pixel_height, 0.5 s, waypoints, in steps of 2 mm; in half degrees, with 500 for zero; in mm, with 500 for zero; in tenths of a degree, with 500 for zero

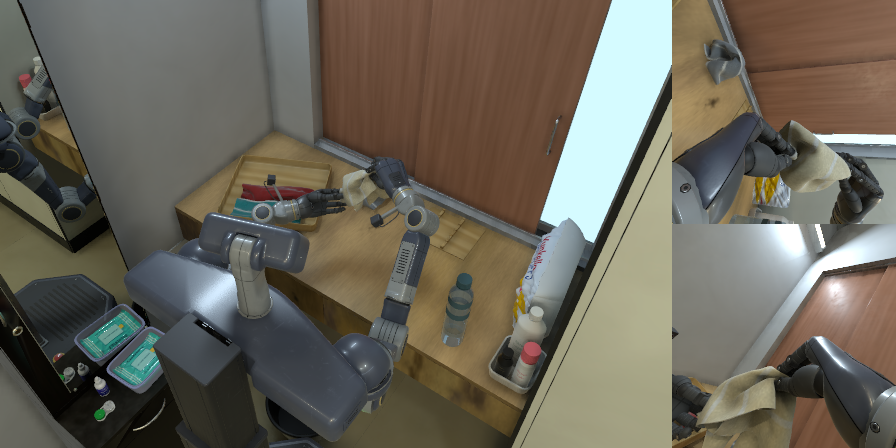R 84 1067 1235, -36 54 76, -23 -84 49, 0, tips 16 39 126, 24 52 126, 4 52 127, -13 47 121, -28 49 109. L 2 1171 1258, 87 -41 -29, -45 -40 -80, 0, tips 12 -42 124, 22 -49 125, 4 -50 126, -13 -47 122, -27 -49 110. Base. Camera 2235, -1 72 70, 100 1 0

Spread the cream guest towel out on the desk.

R368173580500505500501t503534485i495482492m501489494r500500500l500500500 L334185541537479509500t506473488i497515494m501509495r500500500l500500500 B500500500
